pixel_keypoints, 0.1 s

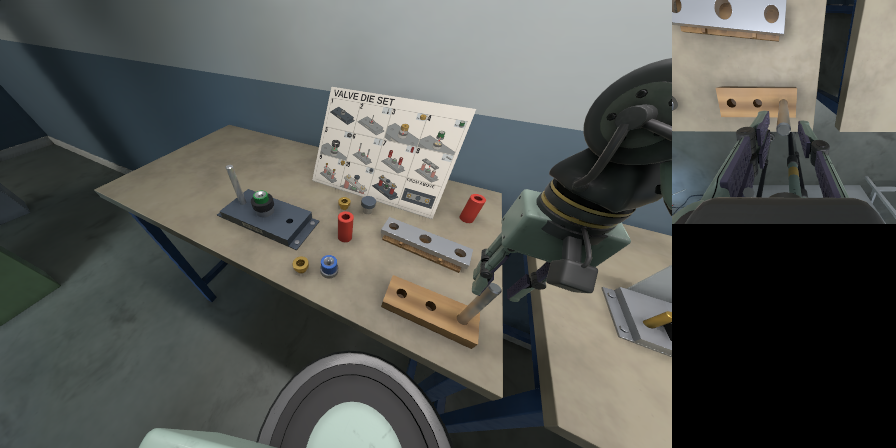R 247 90 338, 0 70 71, 89 32 -32, 36. Base. Head 10 46. Camera 470, 0 -70 -72

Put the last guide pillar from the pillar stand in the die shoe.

R701528568637590545668608559 B500500500
